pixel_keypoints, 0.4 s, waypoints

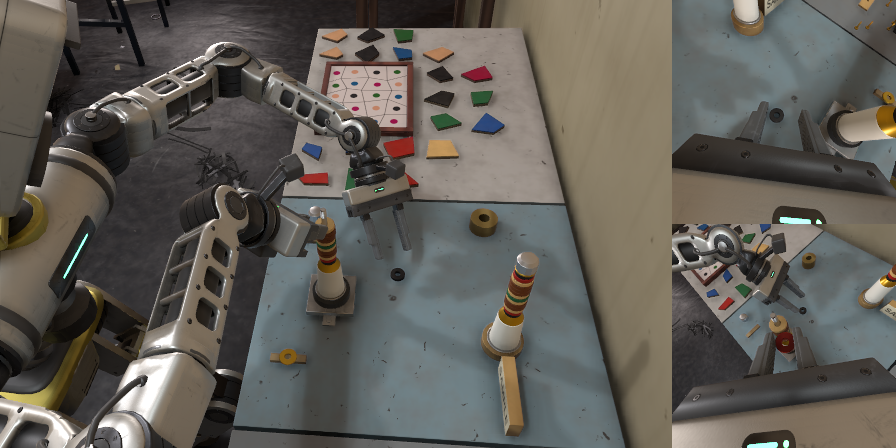R -37 3 834, 48 6 87, 77 44 -46, 25. L 99 43 1015, 28 96 7, -94 29 -20, 43. Base. Camera 848, -5 -67 -74

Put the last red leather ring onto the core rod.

R426467500469473493479482507 L540451507543554507575539507 B500500500
